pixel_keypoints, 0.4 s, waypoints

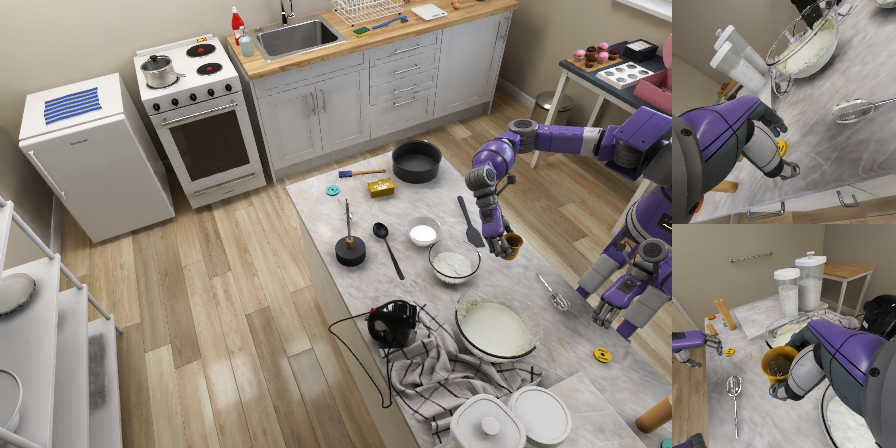R 526 64 1259, 64 67 38, -40 71 -59, 45, tips 15 16 124, 21 76 125, 4 78 125, -12 74 122. L 783 263 1217, 8 79 61, 84 -38 39, 54, tips 15 -12 124, 21 -81 126, 4 -81 125, -12 -82 122. Base. Camera 1209, -7 -67 -73

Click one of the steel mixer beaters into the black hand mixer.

R661473543681494544684511549t500521496i500489498m500494499r500497499 L770573520762612515747622520t500500500i500501500m500500500r500500500
